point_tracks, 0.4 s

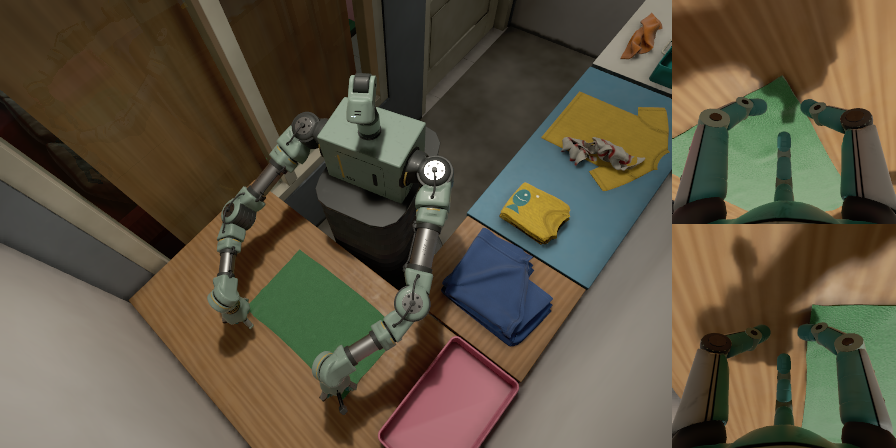R -330 339 1468, 6 48 87, 96 -28 8, 37, tips 0 -26 146, 23 13 146, -23 13 146. L 5 508 1296, 9 51 85, -68 66 -33, 45, tips 0 30 146, 27 -15 146, -27 -15 147. Base. Camera 2204, -16 -45 -88
0: (233.2, 307.6, 1.363)
1: (234.8, 320.1, 1.465)
2: (250.4, 315.3, 1.470)
3: (0.000, -0.026, 0.146)
4: (0.023, 0.013, 0.146)
5: (-0.023, 0.013, 0.146)
10: (332.9, 376.6, 1.193)
11: (329.4, 392.2, 1.285)
12: (343.4, 376.1, 1.306)
13: (0.000, 0.030, 0.146)
14: (0.027, -0.015, 0.146)
15: (-0.027, -0.015, 0.147)
base: (0.000, 0.000, 0.000)

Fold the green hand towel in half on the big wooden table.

0: (231.7, 306.4, 1.353)
1: (233.8, 319.4, 1.455)
2: (249.5, 314.5, 1.460)
10: (333.0, 374.4, 1.180)
11: (329.4, 390.2, 1.272)
12: (343.4, 374.0, 1.293)
15: (-0.026, -0.015, 0.147)
